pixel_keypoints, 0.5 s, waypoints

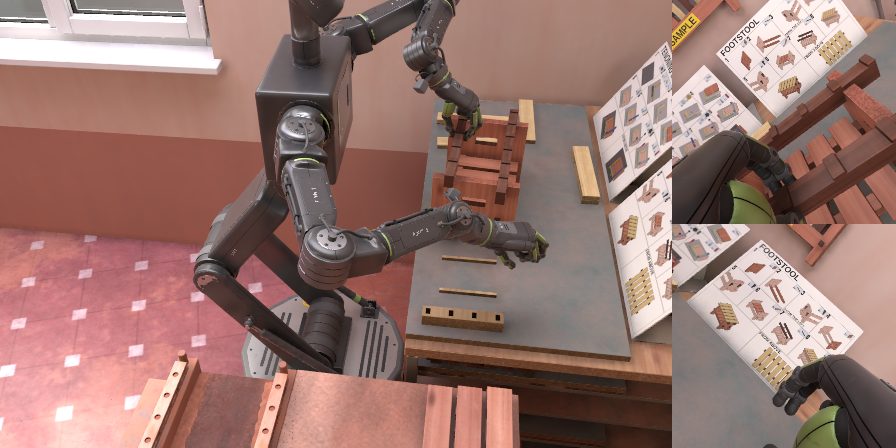R 396 75 1474, 38 67 63, 92 -37 -16, 35, tips 15 22 124, 24 72 125, 7 72 125, -10 40 66, -22 39 59. L 301 -222 1694, 5 75 66, -96 -14 23, 17, tips 16 -31 124, 24 -63 125, 6 -64 125, -10 -43 56, -22 -42 51. Base. Camera 1972, -4 -76 -65

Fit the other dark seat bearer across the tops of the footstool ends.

R672494500t500500500i500500500r500500500l500500499 L623301501616364500624366502t502483494i499508498m500507497r500500500l501501500 B500500500
